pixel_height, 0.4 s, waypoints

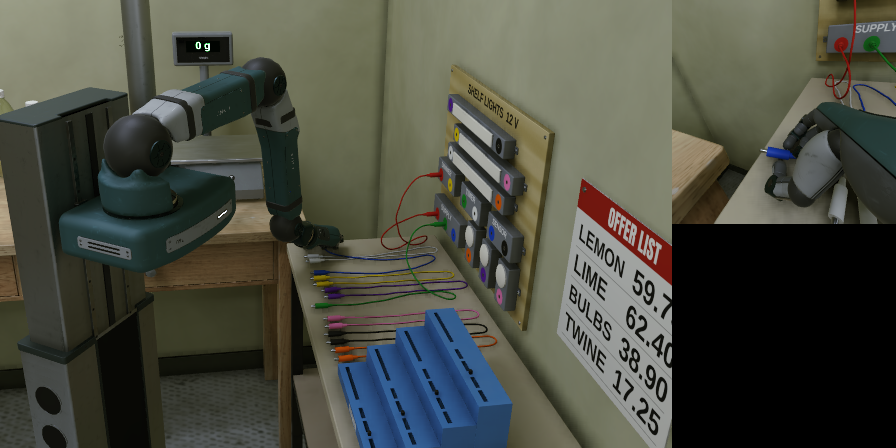R -23 854 1775, -16 71 68, 97 0 23, 10, tips 17 29 107, 17 65 108, 6 43 78. Base. Camera 854, 1 41 91, 100 -2 0

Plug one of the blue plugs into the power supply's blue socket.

R319245000500500500501t500500500i500500500m500500499 B500500500
